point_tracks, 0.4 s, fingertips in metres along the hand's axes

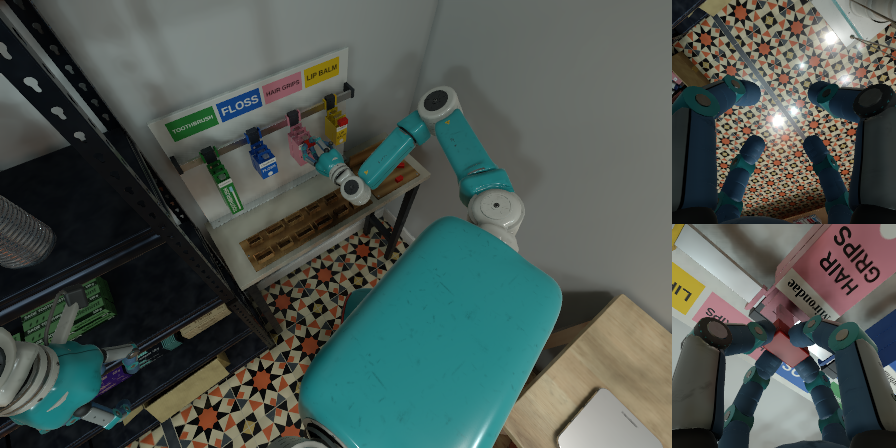R -72 -238 927, -59 -70 41, -81 49 -34, 22, tips 0 -17 122, 13 0 121, 0 19 122, -11 0 120. L -296 212 403, -2 51 86, 66 -63 40, 48, tips 0 31 123, 30 0 124, 0 -30 124, -30 0 124. Base. Camera 976, 1 -52 -86
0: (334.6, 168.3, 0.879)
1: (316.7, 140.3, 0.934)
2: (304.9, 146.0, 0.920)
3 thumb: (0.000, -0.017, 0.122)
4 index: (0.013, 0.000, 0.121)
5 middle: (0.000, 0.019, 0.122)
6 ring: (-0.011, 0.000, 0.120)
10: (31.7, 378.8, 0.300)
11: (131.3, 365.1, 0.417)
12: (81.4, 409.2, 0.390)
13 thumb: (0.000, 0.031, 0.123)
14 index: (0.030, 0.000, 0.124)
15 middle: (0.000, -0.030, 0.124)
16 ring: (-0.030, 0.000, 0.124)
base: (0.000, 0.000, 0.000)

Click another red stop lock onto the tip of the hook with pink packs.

0: (330.6, 164.1, 0.887)
1: (311.3, 137.6, 0.941)
2: (303.5, 141.2, 0.932)
3 thumb: (0.000, 0.017, 0.091)
4 index: (-0.026, 0.001, 0.080)
5 middle: (0.000, -0.025, 0.070)
6 ring: (0.023, 0.002, 0.090)
10: (31.8, 379.3, 0.300)
11: (131.5, 365.4, 0.417)
12: (81.5, 409.6, 0.390)
14 index: (0.031, 0.000, 0.124)
15 middle: (0.000, -0.031, 0.124)
16 ring: (-0.031, 0.000, 0.124)
